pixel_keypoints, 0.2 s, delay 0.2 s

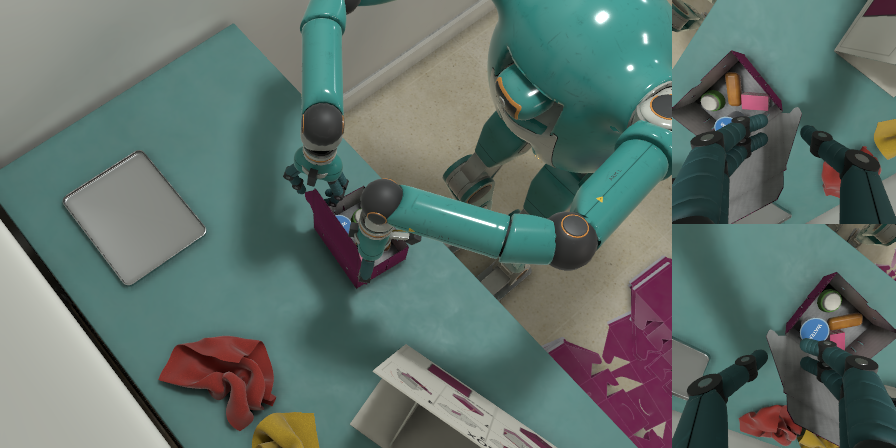R -40 -61 1642, -8 45 89, 96 29 -6, 35, tips 0 -27 145, 12 25 146, -12 26 147. L 54 68 1586, -9 44 89, -12 88 -45, 35, tips 0 27 146, 12 -26 147, -12 -26 147. Base. Camera 1624, 4 -42 -91

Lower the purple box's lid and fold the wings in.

R484413517469452517491467515t500503500i500498500m500497500 L537519517529578517529542515t500498499i500502499m500501500 B500500500
